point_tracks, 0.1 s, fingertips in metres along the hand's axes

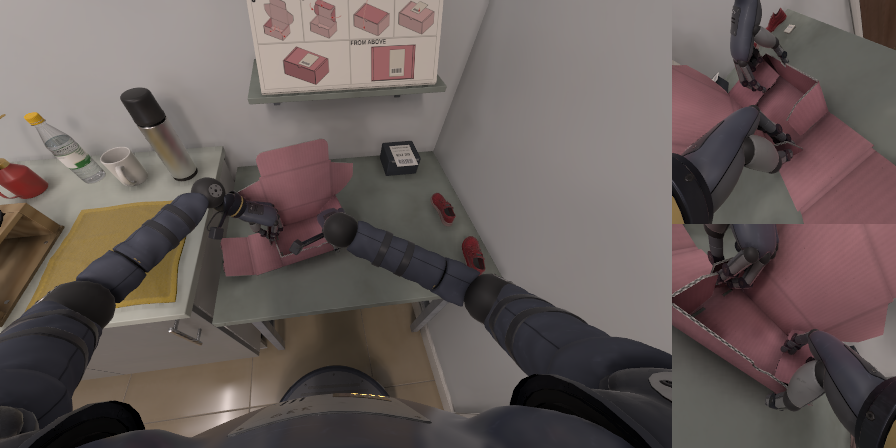R -13 37 739, 15 51 85, -37 -77 52, 75, tips 15 4 124, 23 91 126, 7 96 125, -9 40 66, -21 39 60. L -196 35 758, 0 56 83, -99 12 -8, 0, tips 13 -38 124, 23 -49 125, 7 -50 123, -10 -43 54, -22 -42 51. Base. Head -3 54. Camera 672, 0 -59 -81
0: (322.8, 213.4, 0.637)
1: (336.7, 248.7, 0.714)
2: (325.0, 223.0, 0.764)
3 thumb: (0.015, 0.004, 0.124)
4 index: (0.023, 0.091, 0.126)
5 middle: (0.007, 0.096, 0.125)
6 ring: (-0.009, 0.040, 0.066)
7 little: (-0.021, 0.039, 0.060)
10: (260.0, 210.8, 0.658)
11: (266.6, 235.1, 0.757)
12: (273.4, 234.3, 0.758)
13 thumb: (0.013, -0.038, 0.124)
14 index: (0.023, -0.049, 0.125)
15 middle: (0.007, -0.050, 0.123)
16 ring: (-0.010, -0.043, 0.054)
17 little: (-0.022, -0.042, 0.051)
base: (0.000, 0.000, 0.000)
head: (-0.053, 0.943)

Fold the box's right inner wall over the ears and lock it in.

0: (322.4, 213.0, 0.642)
1: (336.1, 247.8, 0.719)
2: (325.1, 223.3, 0.767)
3 thumb: (0.015, 0.005, 0.124)
4 index: (0.023, 0.090, 0.126)
5 middle: (0.006, 0.090, 0.125)
6 ring: (-0.010, 0.040, 0.066)
10: (260.4, 214.0, 0.674)
11: (266.5, 238.5, 0.771)
12: (273.1, 237.7, 0.772)
13 thumb: (0.019, -0.070, 0.107)
14 index: (0.019, -0.032, 0.117)
15 middle: (0.005, -0.038, 0.117)
16 ring: (-0.011, -0.042, 0.056)
head: (-0.054, 0.943)
